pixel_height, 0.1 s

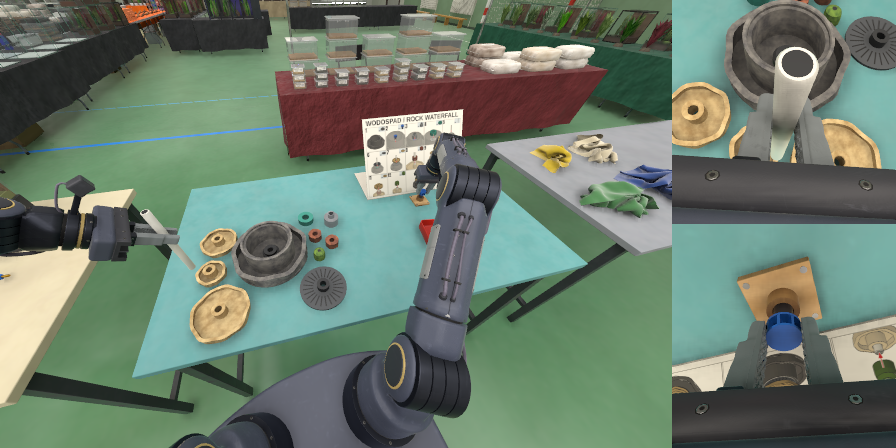R 340 552 691, -1 97 25, -100 0 -3, 25. L -365 381 318, 62 64 45, 59 0 -81, 15. Base. Head -21 47. Camera 607, 0 73 68, 100 0 0

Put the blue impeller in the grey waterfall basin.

R423186073500500500492 L170235225500500500487 B500500500
